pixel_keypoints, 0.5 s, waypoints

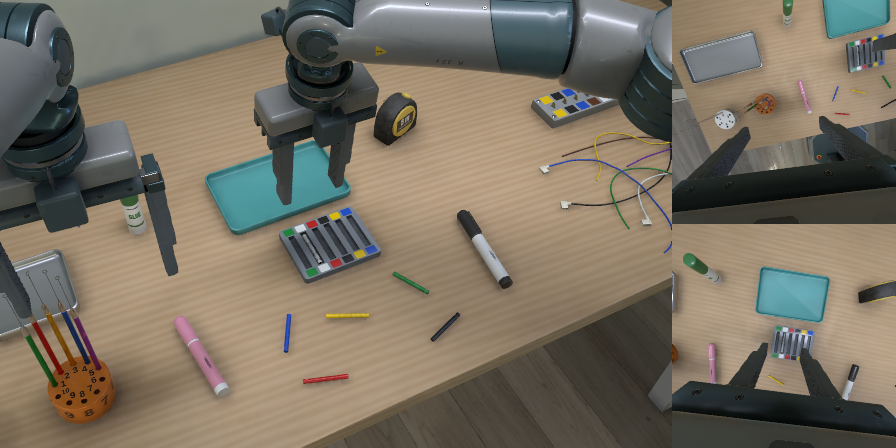R -32 -51 916, -8 56 82, 90 -32 30, 60. L -229 53 702, -1 66 75, 93 -27 25, 128. Camera 793, 1 -66 -75

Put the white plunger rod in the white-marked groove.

done
